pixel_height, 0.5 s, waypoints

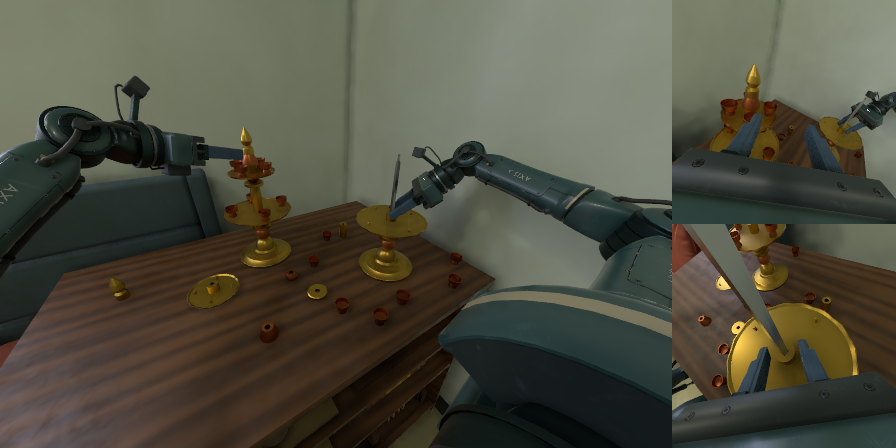R 156 257 546, -71 69 16, 23 0 97, 40. L -229 93 478, 52 24 82, 85 -2 -53, 60. Base. Head -39 29. Camera 440, 0 48 88, 100 0 0

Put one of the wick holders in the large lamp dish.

R426192238500537500509 L224152348 B500500500 E499500
